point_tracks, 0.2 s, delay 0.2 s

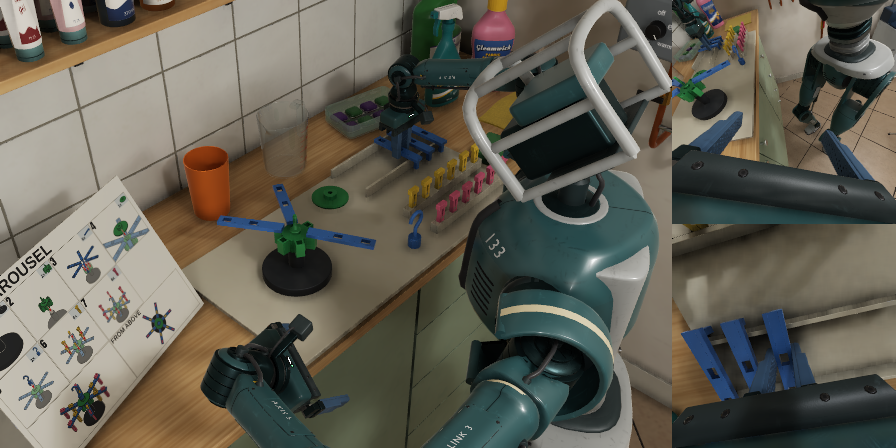R 153 -174 1876, 1 77 63, -68 47 -56, 21. L -23 210 1178, 53 8 84, 48 79 -38, 110. Base. Camera 1091, 0 -78 -63
0: (402.0, 105.5, 1.800)
1: (405.0, 145.8, 1.888)
2: (394.1, 153.0, 1.865)
10: (271.0, 371.0, 1.077)
11: (340.5, 402.9, 1.154)
12: (299.1, 327.8, 1.203)
base: (0.000, 0.000, 0.000)

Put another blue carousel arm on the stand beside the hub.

0: (400.0, 90.5, 1.757)
1: (400.8, 134.6, 1.838)
2: (394.4, 137.6, 1.828)
